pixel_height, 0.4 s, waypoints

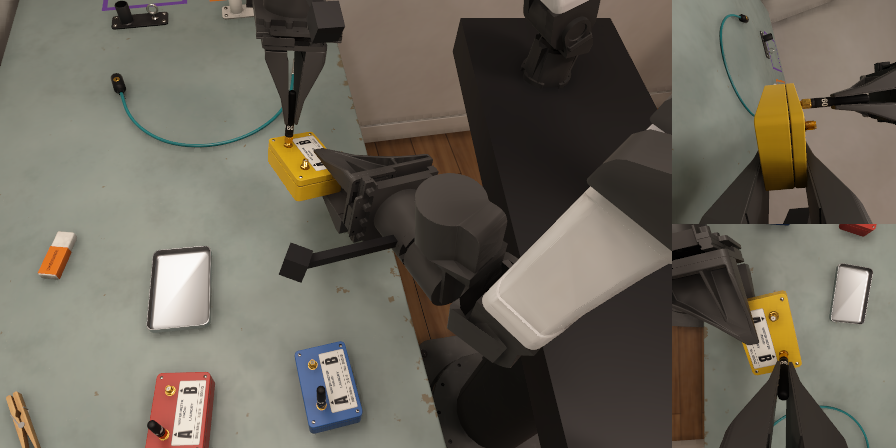R -41 377 390, -11 96 -25, -98 -15 -13, 7. L -11 434 365, -45 15 88, 12 -97 22, 28. Camera 559, 1 83 56, 100 -1 0

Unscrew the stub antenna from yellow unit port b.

R290113180510413521493 L319167124500498499490
